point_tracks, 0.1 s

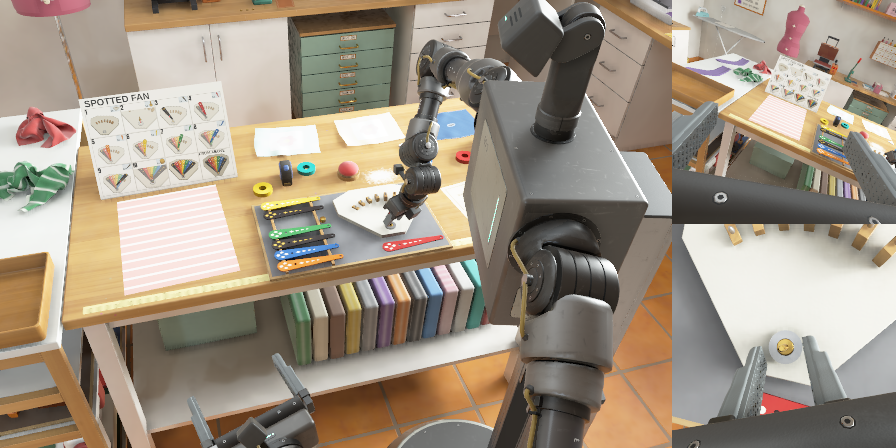R 161 -15 1698, -28 46 84, 79 -40 48, 33. L -128 212 789, -49 -50 71, 86 -39 32, 110. Camera 1152, 1 -76 -65
0: (408.3, 196.7, 1.596)
1: (385.0, 221.4, 1.685)
2: (398.9, 214.0, 1.710)
10: (275.6, 456.1, 0.703)
11: (281.7, 361.9, 0.810)
12: (190.7, 408.9, 0.768)

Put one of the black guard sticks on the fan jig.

0: (408.7, 195.3, 1.594)
1: (385.2, 220.4, 1.682)
2: (398.9, 212.9, 1.708)
10: (275.8, 456.2, 0.703)
11: (281.6, 362.0, 0.810)
12: (190.7, 409.1, 0.768)
